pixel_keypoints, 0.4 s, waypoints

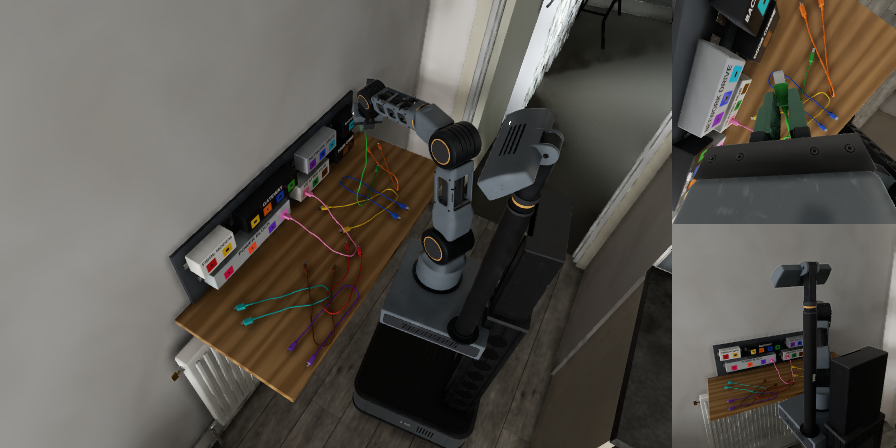R 97 -335 1483, -6 22 97, 99 -9 8, 14. Base. Camera 2099, 0 -65 -76

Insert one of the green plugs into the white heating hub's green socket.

R530351497520379494526377496 B500500500
